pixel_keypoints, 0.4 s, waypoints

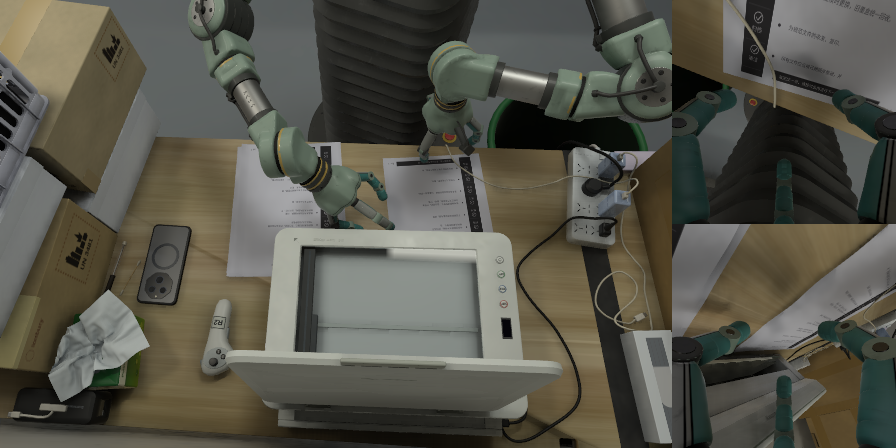R 77 -15 921, 69 44 58, 72 -52 -46, 75, tips 0 -46 146, 39 23 146, -39 23 146. L 226 -185 1003, 12 28 95, -66 74 -13, 103, tips 0 60 147, 52 -30 147, -52 -30 147. Base. Camera 1667, -4 -37 -93

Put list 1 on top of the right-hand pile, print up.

R507443510528510506567466509t500500500i500500500m500500500 L612341524586414521625349521t500501499i500500500m500500500 B500500500
